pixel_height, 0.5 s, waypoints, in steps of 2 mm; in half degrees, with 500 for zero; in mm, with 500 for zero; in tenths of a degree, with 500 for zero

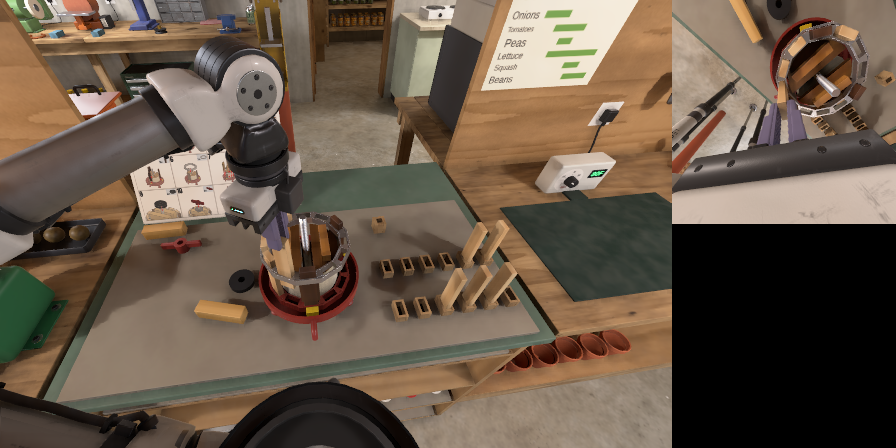R -88 321 282, 1 100 1, 38 -1 93, 11. Base. Camera 1468, 0 72 70, 100 0 0

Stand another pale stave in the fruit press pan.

R283263540500500500489 B500500500
